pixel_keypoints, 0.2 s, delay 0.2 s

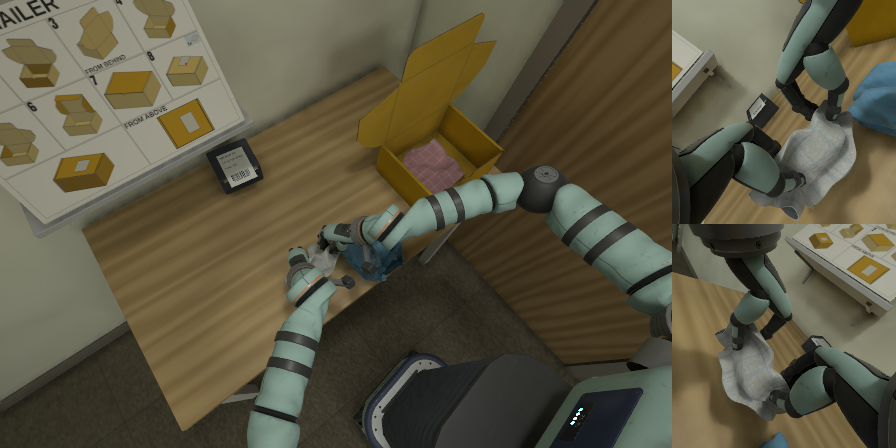R -15 62 832, -18 52 84, -88 -46 10, 2, tips 14 34 103, 17 49 104, 3 48 104. L -80 105 810, -4 39 92, 42 84 -34, 4, tips 16 -23 105, 18 -41 105, 6 -39 106. Base. Camera 897, 3 -42 -91

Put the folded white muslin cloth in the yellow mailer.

R494499522488540517482537516t501510496i500493497m500497498 L455547515459570518455562514t498479493i498512494m499506496 B500500500
